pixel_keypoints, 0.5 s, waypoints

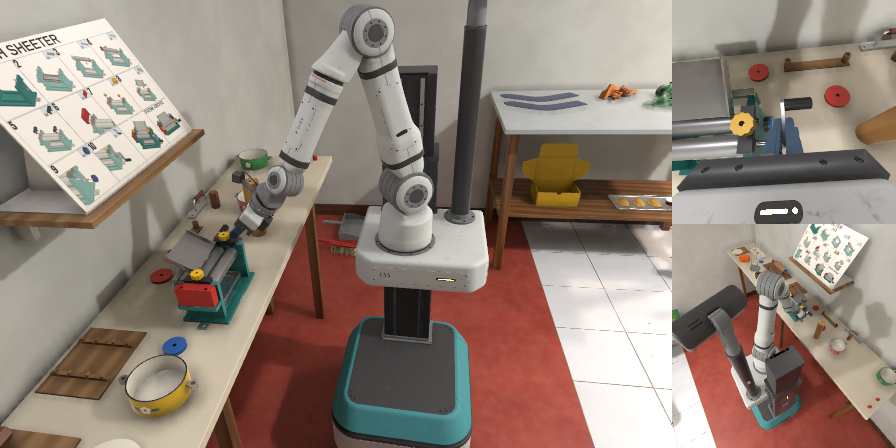R -264 30 1187, -65 58 49, 17 -51 84, 5. Base. Camera 713, -6 -86 -51

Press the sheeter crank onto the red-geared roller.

R421478490394523493395518488
